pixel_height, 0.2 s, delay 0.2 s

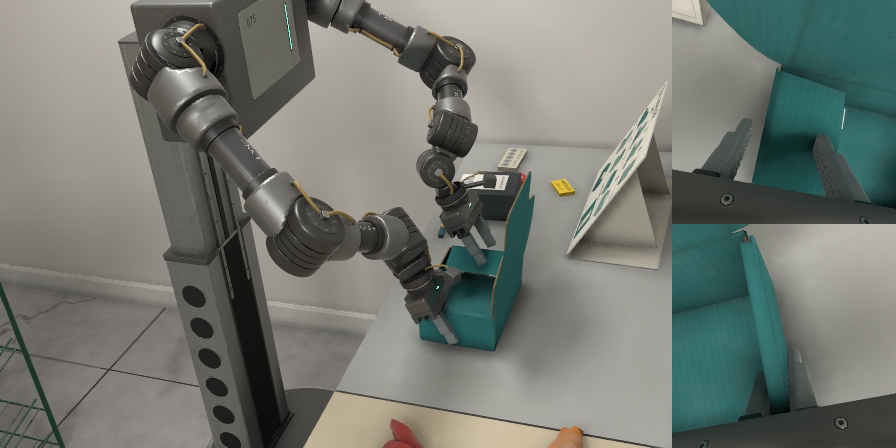R 108 1008 1284, 41 90 -18, -40 0 -92, 9. L 202 940 1471, 43 88 -19, -40 0 -91, 61. Base. Camera 1031, -6 49 87, 99 12 0

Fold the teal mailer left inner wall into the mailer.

R452338013498500497499 L486267045501500500484 B500500500
